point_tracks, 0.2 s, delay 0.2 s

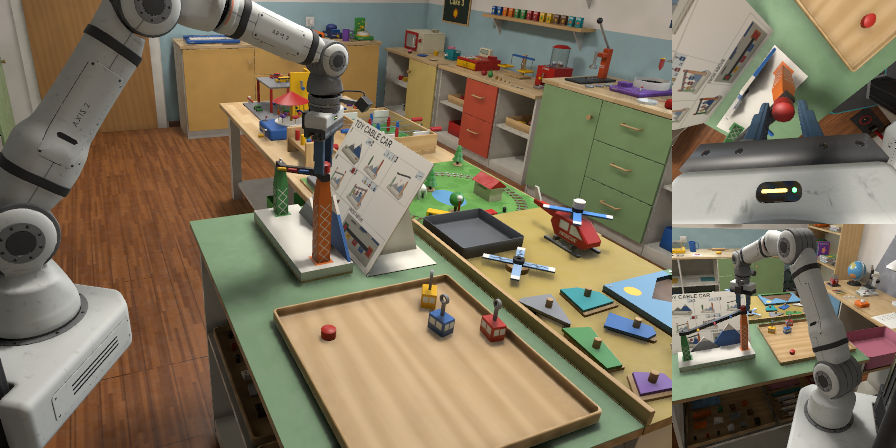R -28 -127 1185, -4 90 43, -34 39 -85, 37. Base. Camera 668, 4 -90 -43
0: (323.9, 108.7, 1.133)
1: (326.8, 160.0, 1.209)
2: (317.4, 168.1, 1.160)
base: (0.000, 0.000, 0.000)

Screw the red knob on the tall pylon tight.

0: (324.0, 108.6, 1.132)
1: (314.7, 159.9, 1.205)
2: (329.7, 167.8, 1.164)
